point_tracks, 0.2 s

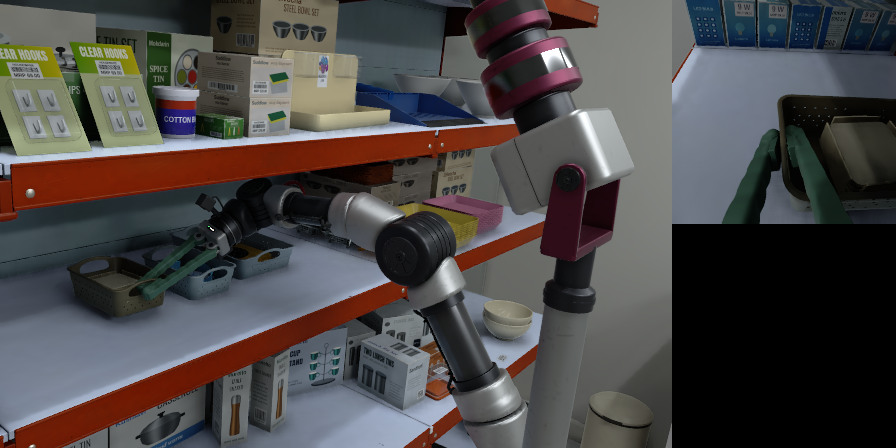R -321 109 1098, -68 57 -46, -73 -47 50, 1. Camera 1691, 8 -96 -26
0: (201.5, 245.4, 1.153)
1: (150.8, 289.9, 1.093)
2: (143.6, 283.5, 1.103)

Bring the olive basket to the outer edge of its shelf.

0: (202.1, 242.1, 1.151)
1: (150.6, 285.9, 1.092)
2: (143.8, 279.7, 1.102)
